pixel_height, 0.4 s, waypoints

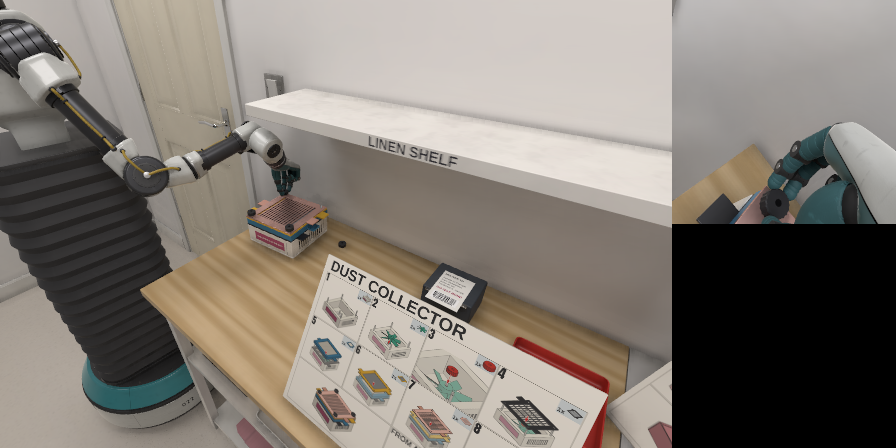R -181 529 1011, 0 100 -1, 30 1 95, 20, tips 15 29 124, 24 64 126, 6 64 126, -10 40 66, -21 39 60. Base. Camera 647, -1 55 83, 100 1 0

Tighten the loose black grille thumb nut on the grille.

R283189117501575500482t502521493i498489496m500489495r500500498l500500497 B500500500
